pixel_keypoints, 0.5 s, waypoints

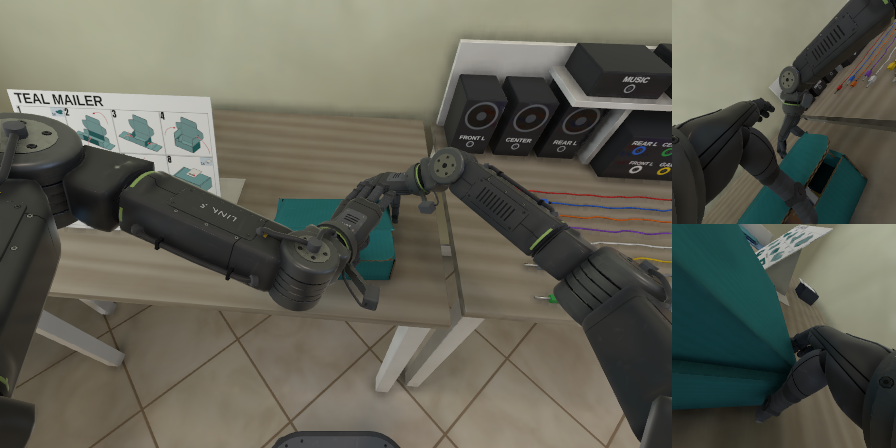R 90 -34 717, -20 61 77, -86 -49 16, 81, tips 13 -11 103, 17 90 104, 3 90 105, -10 89 102, -23 85 87. L 60 14 526, 24 24 94, -46 88 -11, 81, tips 13 31 89, 18 -110 90, 3 -111 91, -11 -111 88, -26 -105 71. Base. Head 0 52. Camera 1401, 0 -61 -79

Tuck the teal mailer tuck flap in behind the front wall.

R556418502557491502520462501t500500499i500499500m500500500r500500500l499503499 L513492636519540623542466596t500500500r500500500l500499499 B500500500
